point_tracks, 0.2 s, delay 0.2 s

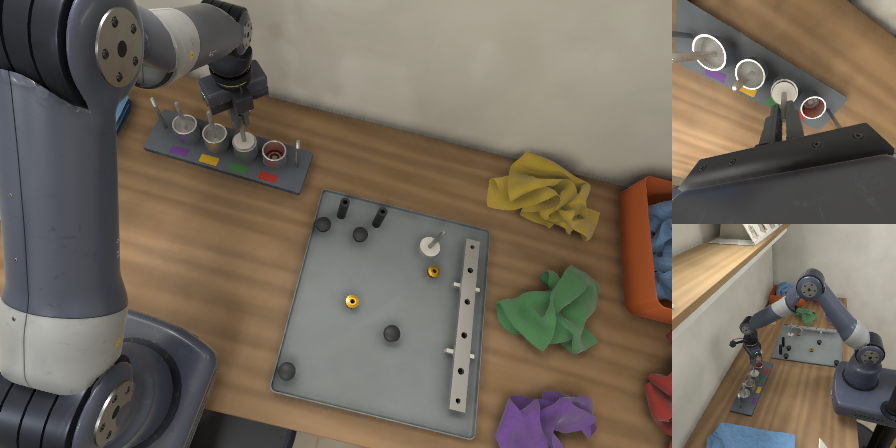R -191 -208 802, -11 37 92, 86 -44 28, 9. Base. Camera 812, 11 -37 -92
0: (231.5, 76.5, 0.691)
1: (232.6, 121.7, 0.798)
2: (245.9, 116.5, 0.806)
base: (0.000, 0.000, 0.000)

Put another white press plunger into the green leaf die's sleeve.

0: (233.5, 83.9, 0.709)
1: (231.3, 128.3, 0.814)
2: (250.1, 120.8, 0.825)
